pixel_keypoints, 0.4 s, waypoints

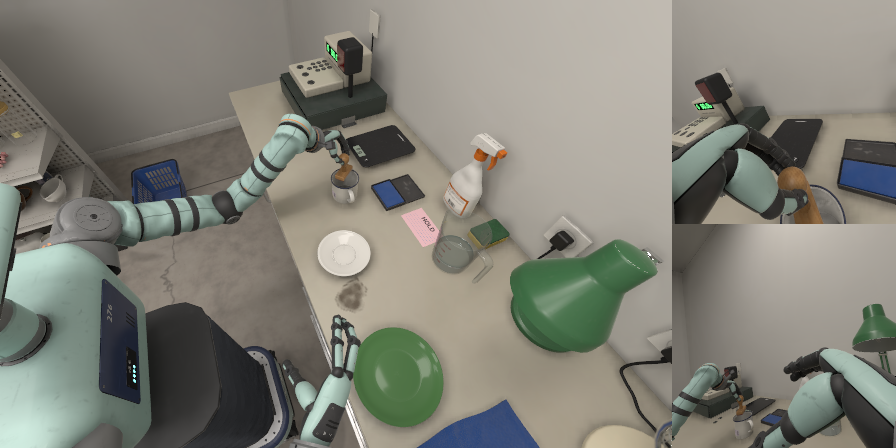R -32 172 427, -33 -48 81, 76 -65 -8, 81, tips 13 -10 103, 18 89 104, 3 90 105. L 23 -193 859, 47 55 69, -31 83 -46, 24, tips 12 -19 104, 18 -55 106, 3 -56 105. Camera 757, -2 -58 -82

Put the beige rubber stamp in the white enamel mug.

R506809501 L488365539507417539509405531t501488497i500508498m500504499
